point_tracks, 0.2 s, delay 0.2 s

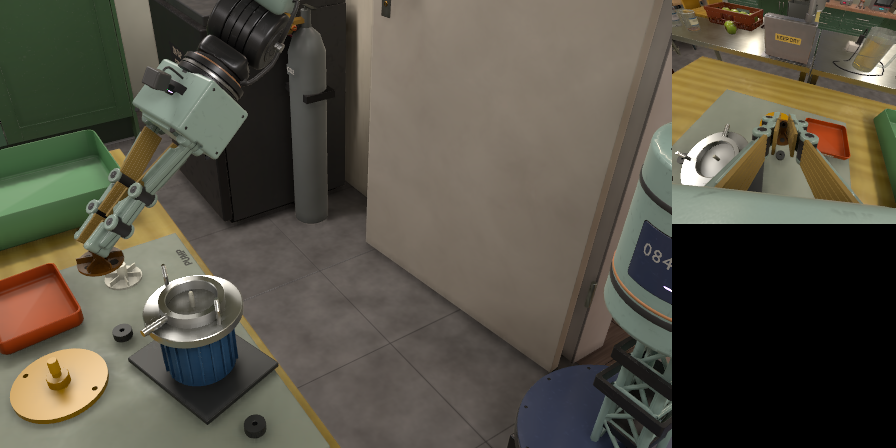R -307 12 807, -56 82 -9, -69 -40 60, 14. Camera 671, 0 -82 -57
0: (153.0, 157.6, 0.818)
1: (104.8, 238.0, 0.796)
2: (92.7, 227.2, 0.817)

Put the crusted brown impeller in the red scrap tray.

0: (103.8, 179.8, 0.868)
1: (51.4, 251.2, 0.854)
2: (46.5, 244.5, 0.867)
